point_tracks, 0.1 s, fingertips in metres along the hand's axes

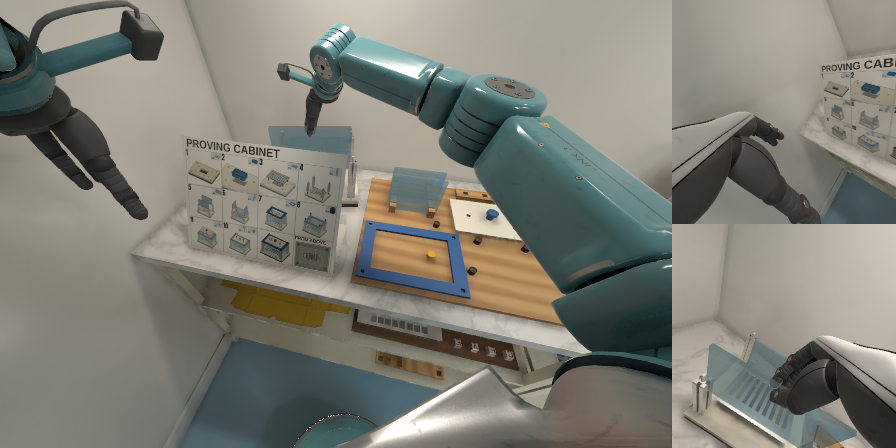R -69 -255 604, -27 64 71, 1 -74 67, 0, tips 15 39 124, 24 53 125, 7 53 125. L -270 -39 270, 0 70 72, 84 39 -38, 96, tips 15 12 123, 21 -106 124, 4 -106 125. Base. Head -22 46. Camera 509, 0 -70 -72
0: (319.3, 79.6, 0.518)
1: (309.0, 130.3, 0.597)
2: (309.6, 126.9, 0.611)
3 thumb: (0.015, 0.039, 0.124)
4 index: (0.024, 0.053, 0.125)
5 middle: (0.007, 0.053, 0.125)
10: (6.6, 73.6, 0.184)
11: (135.0, 208.4, 0.248)
12: (90.9, 175.5, 0.292)
13 thumb: (0.015, 0.012, 0.123)
14 index: (0.021, -0.106, 0.124)
15 middle: (0.004, -0.106, 0.125)
base: (0.000, 0.000, 0.000)
head: (-0.381, 0.798)

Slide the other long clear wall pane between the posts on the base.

0: (320.0, 96.0, 0.543)
1: (310.0, 142.6, 0.622)
2: (310.6, 139.1, 0.635)
3 thumb: (0.017, 0.052, 0.118)
4 index: (0.023, 0.047, 0.123)
5 middle: (0.006, 0.046, 0.122)
10: (7.2, 73.8, 0.184)
11: (135.3, 208.4, 0.248)
12: (91.2, 175.5, 0.292)
